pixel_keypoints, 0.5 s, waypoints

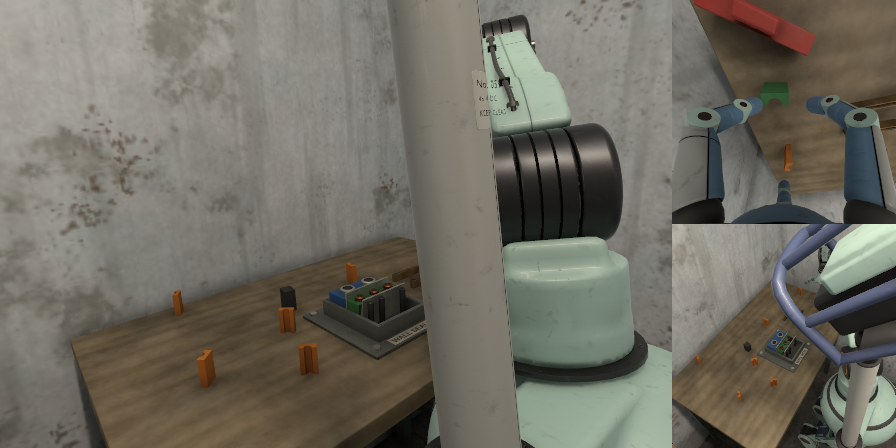R 399 30 1067, 5 97 22, -100 4 7, 106, tips 0 -35 146, 31 18 147, -97 56 127. Base. Camera 397, -6 -97 -24

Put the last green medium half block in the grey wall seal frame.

R653451508678516508627520509t500500500i500500500m500500500 B500500500
